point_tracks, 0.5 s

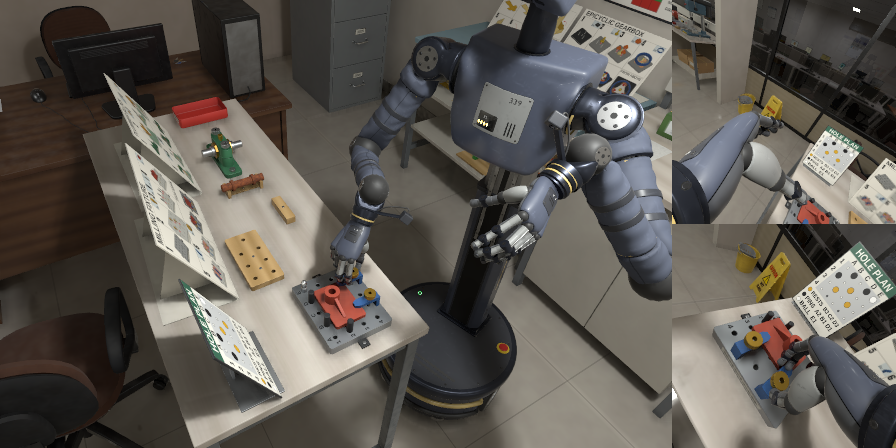R 41 123 1224, -3 73 69, -55 56 -62, 38, tips 16 21 124, 24 74 126, 7 74 125, -10 40 66, -22 39 60. L 245 0 833, -83 31 46, 16 -66 74, 96, tips 15 12 123, 21 -106 124, 4 -106 125, -13 -107 122, -28 -104 102. Camera 995, 3 -73 -68
0: (353.8, 238.1, 1.141)
1: (357.2, 264.4, 1.242)
2: (345.1, 278.7, 1.206)
3: (0.016, 0.021, 0.124)
4: (0.024, 0.074, 0.126)
5: (0.007, 0.074, 0.125)
6: (-0.010, 0.040, 0.066)
7: (-0.022, 0.039, 0.060)
10: (548.9, 200.0, 0.778)
11: (475.2, 201.9, 0.876)
12: (478.8, 246.0, 0.790)
13: (0.015, 0.012, 0.123)
14: (0.021, -0.106, 0.124)
15: (0.004, -0.106, 0.125)
16: (-0.013, -0.107, 0.122)
17: (-0.028, -0.104, 0.102)

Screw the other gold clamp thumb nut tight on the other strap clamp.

0: (353.8, 236.8, 1.144)
1: (349.8, 261.8, 1.248)
2: (352.5, 279.5, 1.204)
3: (0.015, 0.019, 0.125)
6: (-0.010, 0.040, 0.067)
10: (548.6, 200.1, 0.778)
11: (474.9, 202.1, 0.876)
12: (478.6, 246.2, 0.790)
